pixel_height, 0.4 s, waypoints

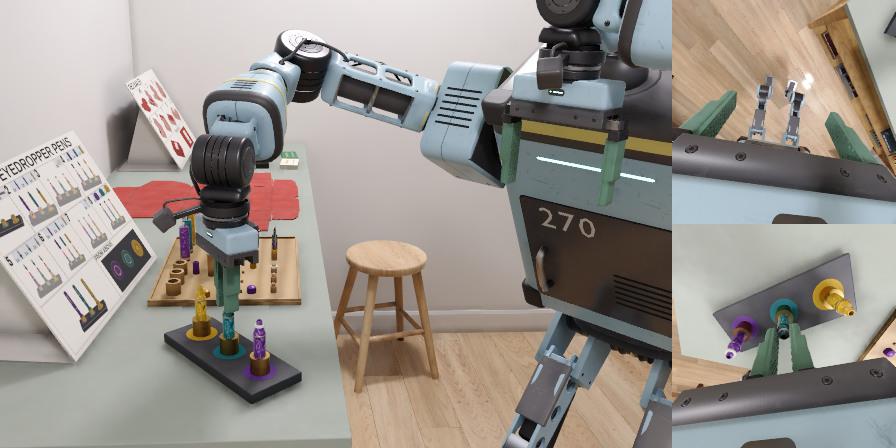R -148 425 894, 0 100 0, -56 0 83, 15. L 259 200 757, 0 100 0, -71 0 71, 110. Base. Camera 526, 1 32 95, 100 -2 0

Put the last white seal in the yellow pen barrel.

R226293112500500500513 L554182326 B500500500
